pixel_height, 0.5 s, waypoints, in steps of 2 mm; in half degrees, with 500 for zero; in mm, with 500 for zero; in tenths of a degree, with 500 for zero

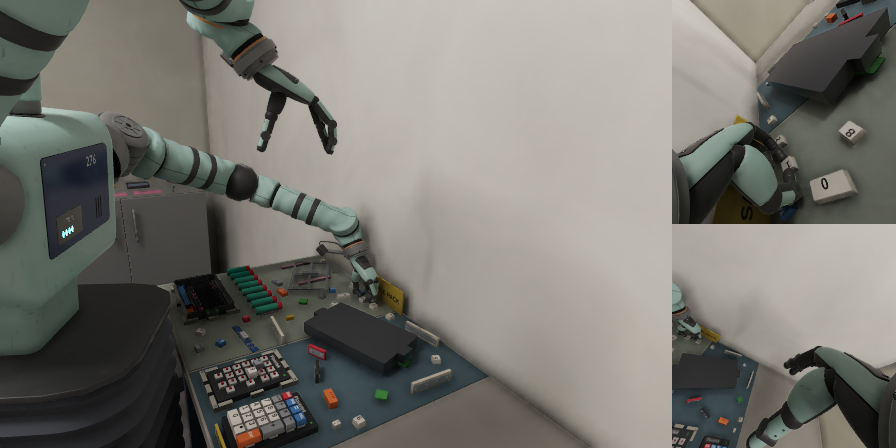R -59 72 614, 0 100 0, 99 0 12, 81, tips 13 -10 103, 18 89 104, 3 90 105. L 83 495 924, 0 100 0, -66 0 76, 5, tips 15 -26 90, 15 -51 91, 5 -37 59. Base. Camera 1297, 1 30 95, 100 -2 0

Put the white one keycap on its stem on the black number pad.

R295145612500500500500 L363286421500503500495t500496499i501504499m500500496 B500500500
